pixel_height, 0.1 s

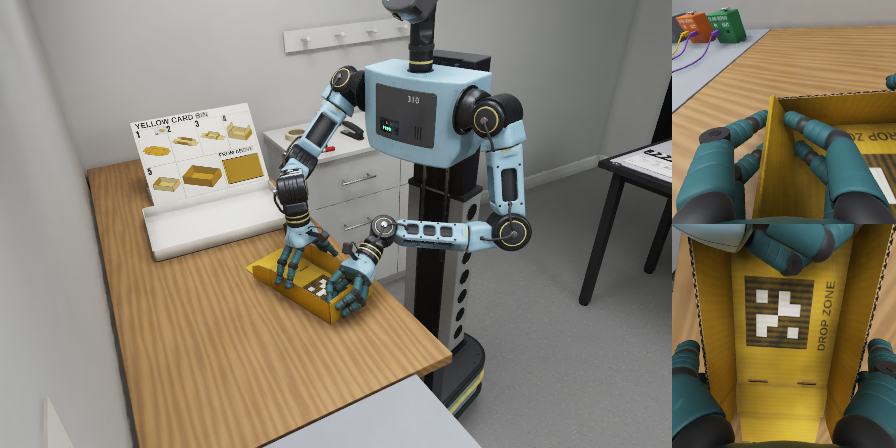R -101 705 986, 10 99 -9, -64 0 -77, 112, tips 19 -87 119, 19 87 119, -19 86 119, -19 -88 118. L -29 719 861, -55 47 -69, -74 13 66, 11, tips 18 7 130, 19 -20 132, -19 -17 132, -19 18 130. Base. Camera 753, -2 50 86, 100 4 0

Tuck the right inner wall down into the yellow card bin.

R307269048500500500500t500500500i500500499m500500500r500504502 L334305038500505504507t500511501i500503499m500499499r500499500 B500500500
